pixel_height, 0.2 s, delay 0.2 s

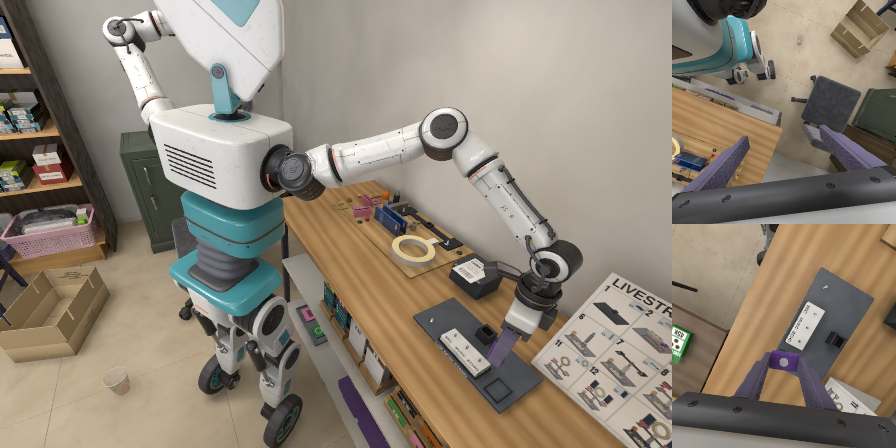R 394 573 388, 0 100 0, 66 0 75, 49. L -353 248 1147, 0 100 0, -85 0 52, 128. Base. Camera 720, 3 56 83, 100 -6 0

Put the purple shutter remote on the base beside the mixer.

R506354141500517500491 L233097472 B500500500
